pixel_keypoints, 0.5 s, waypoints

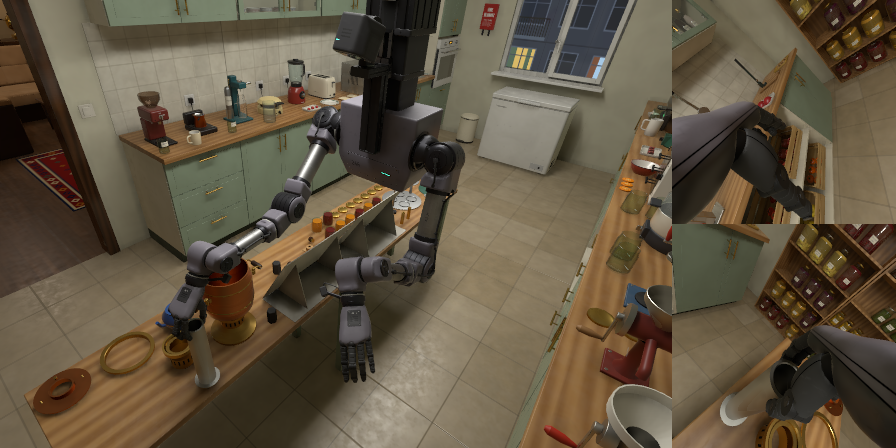R -415 307 1061, -4 83 55, -41 49 -77, 47, tips 15 14 124, 23 76 125, 5 77 125, -11 41 61, -27 38 56. L 41 345 923, 14 91 38, 11 -40 91, 96, tips 15 12 123, 26 -105 124, 5 -106 125, -16 -106 122, -40 -102 103. Base. Camera 1117, 4 -83 -55

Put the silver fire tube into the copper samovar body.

R350607495365642490352661501t502529494i499484497m500486496r500501496l500501497 L509643500517676500514726500
